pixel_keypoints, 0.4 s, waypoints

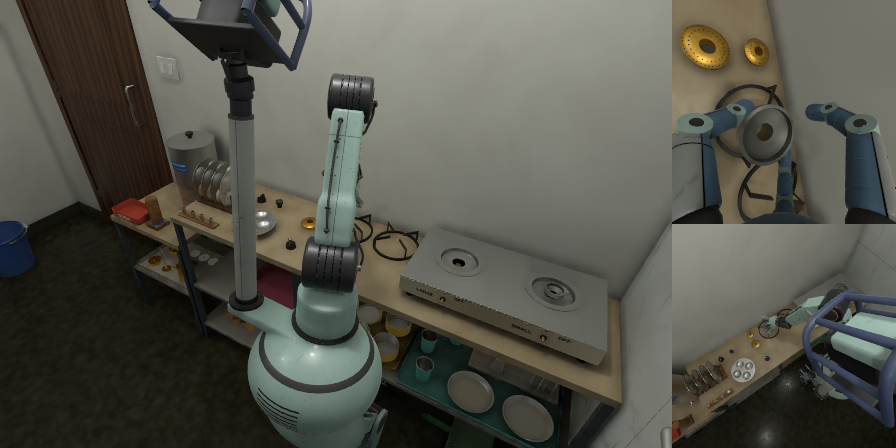R 38 -98 1443, 2 22 98, 91 -42 7, 71, tips 0 -47 147, 31 18 145, -41 25 147. Base. Camera 917, 1 -81 -58

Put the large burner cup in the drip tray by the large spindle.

R542459442535479451556471438t500507499i500500500m507491499 B500500500
